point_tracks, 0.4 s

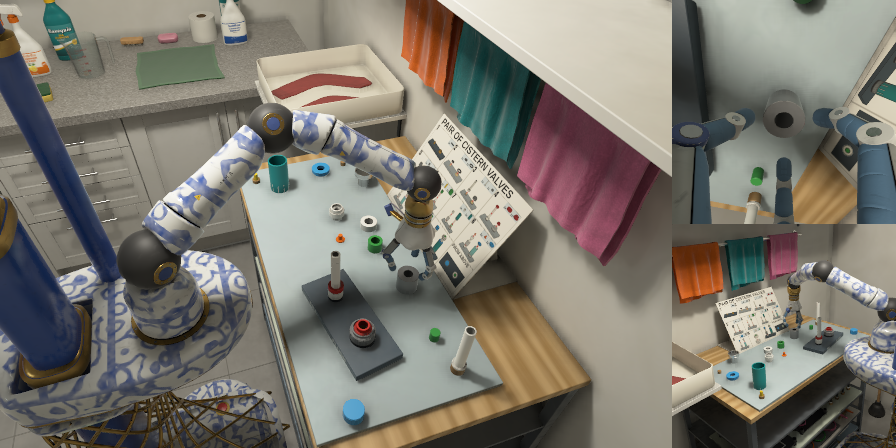R 180 98 1161, 0 72 69, 99 -9 9, 67, tips 0 -41 147, 36 21 146, -36 21 146. Base. Camera 1815, 0 -72 -70
0: (414.9, 228.0, 1.078)
1: (391.6, 265.0, 1.157)
2: (426.6, 261.7, 1.165)
3: (0.000, -0.041, 0.147)
4: (0.036, 0.021, 0.146)
5: (-0.036, 0.021, 0.146)
base: (0.000, 0.000, 0.000)

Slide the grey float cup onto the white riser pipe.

0: (412.9, 237.8, 1.101)
1: (390.1, 273.5, 1.180)
2: (424.6, 270.1, 1.187)
4: (0.035, 0.020, 0.146)
